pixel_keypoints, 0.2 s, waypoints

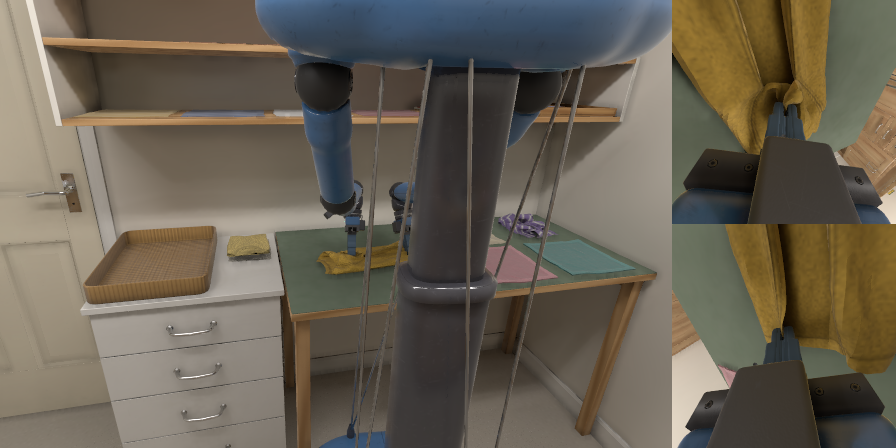R 270 101 1396, 15 99 -9, -32 13 94, 3. L 55 100 1349, -2 100 -7, 0 -7 -100, 4. Base. Camera 620, 2 -93 -36

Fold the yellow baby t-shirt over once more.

R567492500575539496569540504 L515490500515541496514540504 B500500500
